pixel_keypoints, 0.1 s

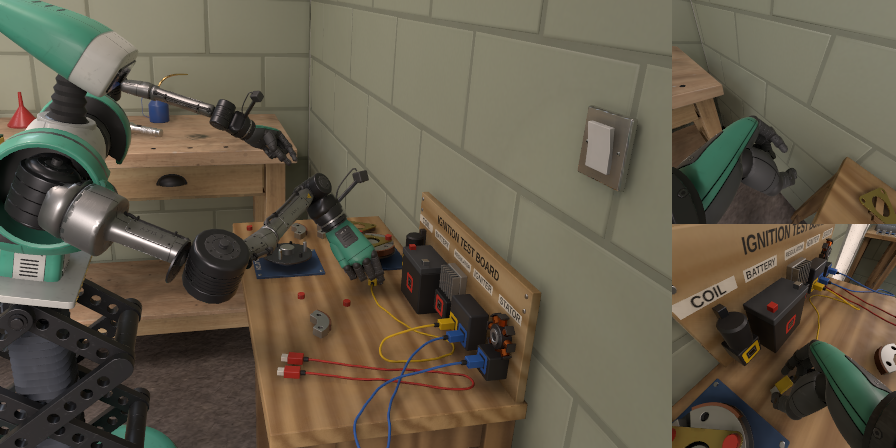R 80 104 1334, 35 67 65, 46 49 -74, 17, tips 14 26 124, 14 72 125, 6 43 72, -10 41 63, -21 39 57. L -125 -178 1722, 65 76 6, -31 33 -89, 15, tips 14 -26 124, 15 -68 125, 7 -43 74, -10 -41 66, -22 -39 60. Base. Camera 598, 3 -93 -36

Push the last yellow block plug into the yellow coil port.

R512501488528553485534561492t501511498i502488498m500500497r500500499l500501499 L425352500451404498456399502t499500500i500500500m500500500r500500500l500500500 B500500500
